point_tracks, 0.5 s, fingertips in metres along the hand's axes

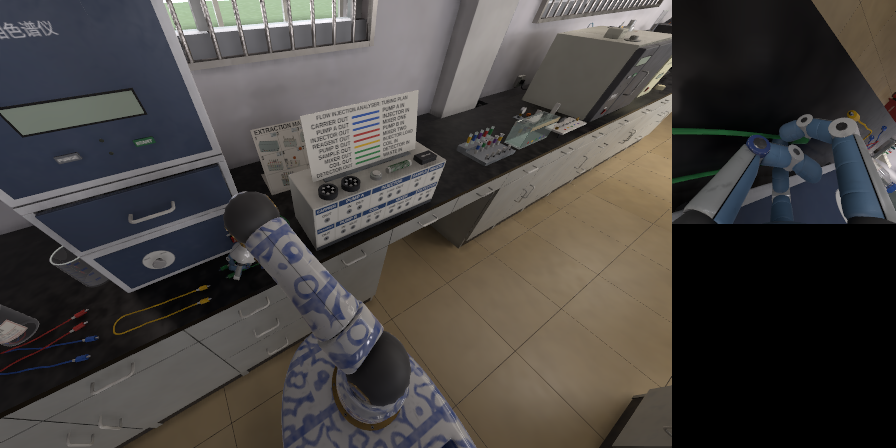R -356 182 853, -43 79 44, -73 -2 -68, 14, tips 0 29 101, 8 -1 129, -8 -1 129. Base. Head -30 47. Camera 750, 0 -68 -73
0: (244.7, 248.7, 0.800)
1: (240.7, 272.8, 0.864)
2: (231.2, 274.0, 0.841)
3 thumb: (0.000, 0.029, 0.101)
4 index: (0.008, -0.001, 0.129)
5 middle: (-0.008, -0.001, 0.129)
base: (0.000, 0.000, 0.000)
head: (-0.525, 0.821)

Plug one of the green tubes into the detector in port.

0: (243.2, 245.4, 0.785)
1: (239.1, 270.0, 0.850)
2: (229.4, 271.0, 0.827)
3 thumb: (0.000, 0.029, 0.103)
4 index: (-0.007, -0.001, 0.116)
5 middle: (0.007, -0.001, 0.116)
head: (-0.526, 0.821)
